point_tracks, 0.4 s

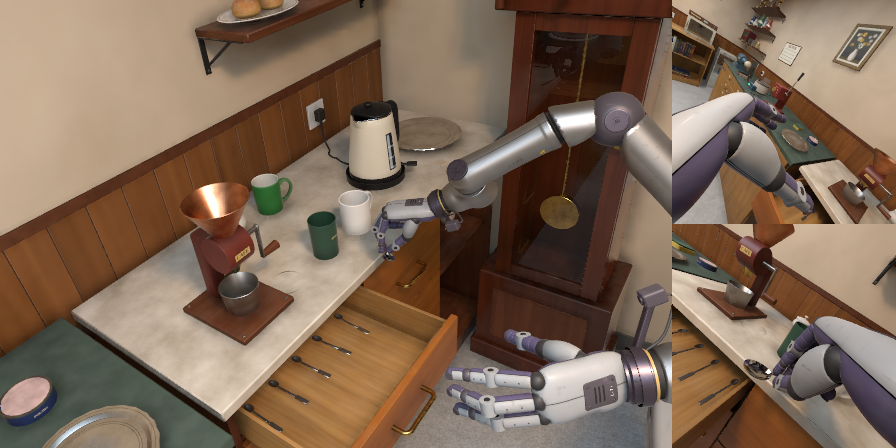R 116 54 1226, -31 78 54, -91 -40 5, 0, tips 16 43 137, 23 58 138, 5 58 138, -11 28 70. L 191 170 665, -65 -4 76, 73 -31 61, 106, tips 17 12 136, 28 -115 137, 6 -116 138, -18 -116 134. Camera 1659, -11 -82 -56
0: (404.7, 205.1, 1.160)
1: (388.9, 248.1, 1.225)
2: (381.0, 244.6, 1.226)
3: (0.016, 0.043, 0.137)
4: (0.023, 0.058, 0.138)
5: (0.005, 0.058, 0.138)
6: (-0.011, 0.028, 0.070)
10: (582.9, 384.4, 0.575)
11: (512.9, 336.3, 0.704)
12: (457.6, 382.9, 0.627)
13: (0.017, 0.012, 0.136)
14: (0.028, -0.115, 0.137)
15: (0.006, -0.116, 0.138)
16: (-0.018, -0.116, 0.134)

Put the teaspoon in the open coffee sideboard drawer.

0: (398.2, 229.8, 1.096)
1: (382.4, 272.2, 1.166)
2: (374.2, 268.3, 1.168)
3: (0.019, 0.051, 0.135)
4: (0.022, 0.050, 0.135)
10: (583.0, 384.5, 0.575)
11: (512.9, 336.4, 0.704)
12: (457.7, 383.0, 0.627)
15: (0.005, -0.116, 0.138)
